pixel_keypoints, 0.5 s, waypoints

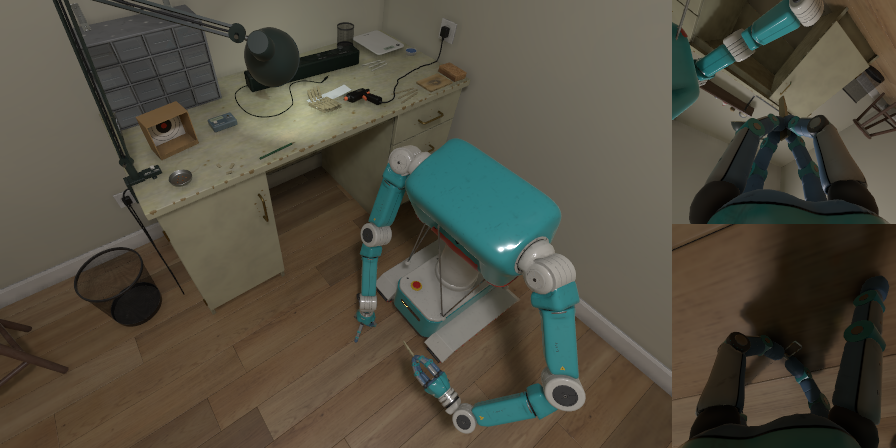R 130 455 1626, 0 64 77, 89 35 -29, 7, tips 0 -9 111, 92 0 113, 0 11 111, -93 0 112. L 265 448 1175, -61 -67 43, -13 61 78, 3, tips 0 8 122, 5 0 122, 0 -9 123, -5 0 123. Camera 1540, 1 -64 -77

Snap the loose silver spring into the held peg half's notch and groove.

R529629501526646499529648502t500503498i496500503m500493496r505500504 L605747500579701497580700503t500477484i470498474m499536466r531498473
